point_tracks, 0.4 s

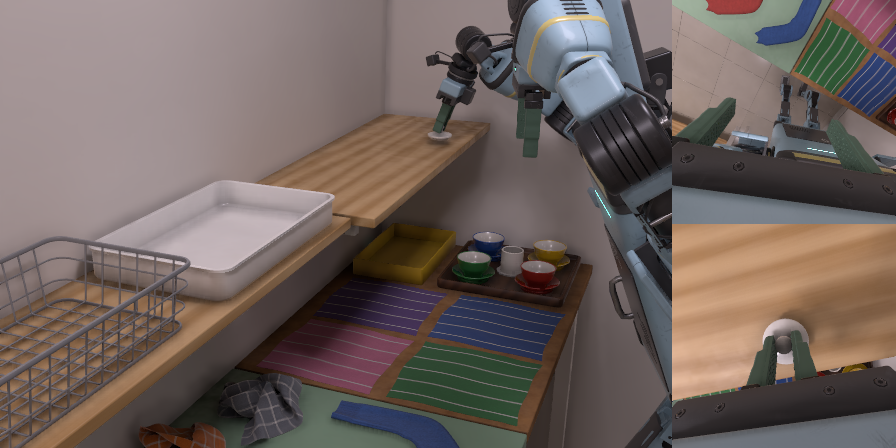R 249 -234 2014, -31 84 44, 42 -29 86, 18. L 291 -129 1289, 0 94 33, 12 -33 94, 110. Base. Camera 842, 0 -94 -33
0: (458.1, 79.0, 1.961)
1: (436.6, 126.6, 1.997)
2: (441.7, 123.5, 2.030)
10: (531.9, 59.3, 1.250)
11: (521.9, 129.1, 1.350)
12: (529.7, 148.9, 1.228)
base: (0.000, 0.000, 0.000)

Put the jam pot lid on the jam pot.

0: (474.8, 78.2, 1.962)
1: (453.4, 125.7, 2.001)
2: (457.5, 123.0, 2.029)
10: (531.9, 59.4, 1.250)
11: (521.9, 129.1, 1.350)
12: (529.7, 148.9, 1.228)
